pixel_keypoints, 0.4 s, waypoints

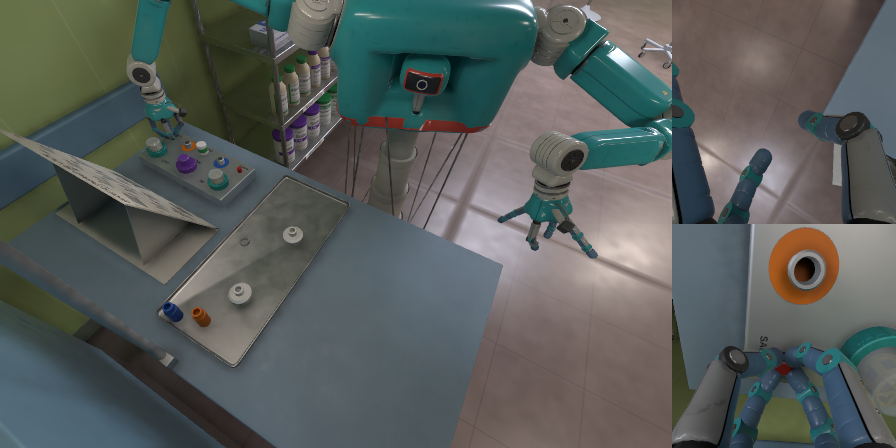R -527 -287 1024, -4 60 80, -92 30 -26, 7, tips 0 -10 122, 10 0 122, 0 11 122, -11 0 122. L 463 35 720, 23 78 58, -79 50 -36, 36, tips 0 25 124, 96 0 108, 0 -24 123, -96 0 108. Base. Camera 1578, 3 -59 -81

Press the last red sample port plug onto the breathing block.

R321316503339365501333367504t499517490i476503483m496471478r530503477 L711456500695532498710511501i499500500m500499500 B500500500
